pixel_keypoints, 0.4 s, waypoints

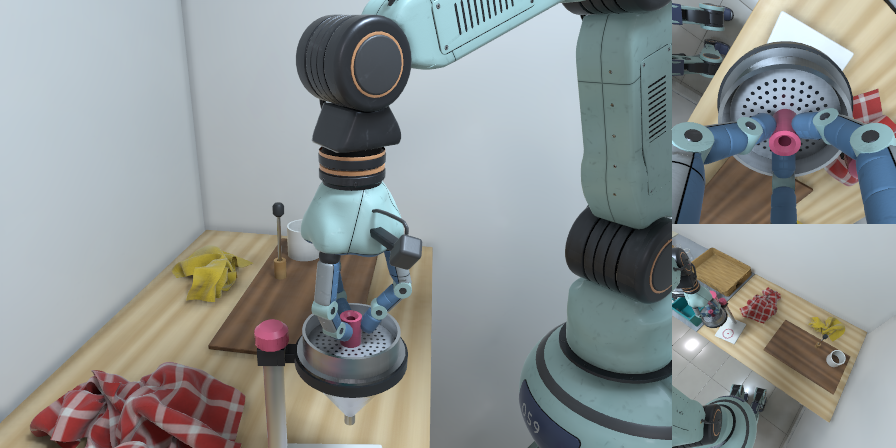R 16 98 517, 1 92 39, -100 -1 5, 15, tips 0 -15 145, 13 7 145, -14 8 145. Base. Camera 535, 0 -92 -38

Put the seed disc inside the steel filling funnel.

R515482505536645504495644505t500495501i504502500m496502500 B500500500
